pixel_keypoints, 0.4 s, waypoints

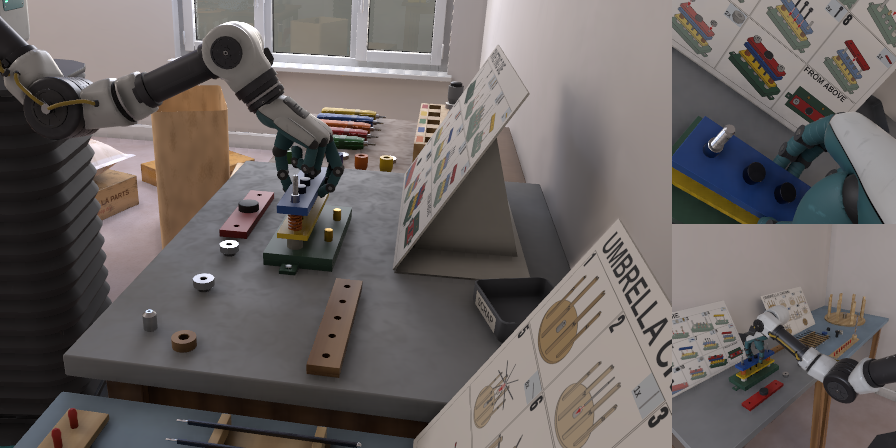R -46 -59 996, -4 92 40, 99 10 -13, 38, tips 15 20 124, 23 73 125, 6 73 125, -10 40 59, -21 40 54. Base. Camera 1232, 3 -92 -40

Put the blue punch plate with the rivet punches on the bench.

R471295489455414488484417490t503531491i498484496m500485495r500501498l500501498 B500500500
